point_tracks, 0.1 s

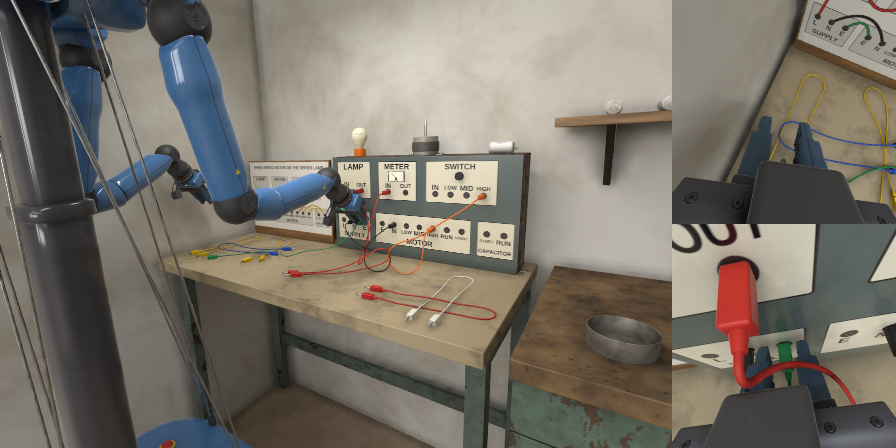R 82 -15 1234, 47 50 73, 81 9 -59, 27. L -474 -90 1362, 30 57 77, 92 4 -39, 26. Base. Camera 373, -5 -98 -22
0: (343.1, 198.8, 1.146)
1: (353.8, 218.0, 1.247)
2: (365.6, 219.1, 1.220)
10: (185.8, 176.7, 1.270)
11: (210.6, 198.6, 1.353)
12: (200.7, 198.4, 1.371)
base: (0.000, 0.000, 0.000)

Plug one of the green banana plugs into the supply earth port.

0: (343.2, 198.6, 1.146)
1: (353.8, 217.9, 1.247)
2: (365.7, 219.0, 1.220)
10: (185.9, 176.7, 1.271)
11: (210.7, 198.6, 1.354)
12: (200.8, 198.4, 1.372)
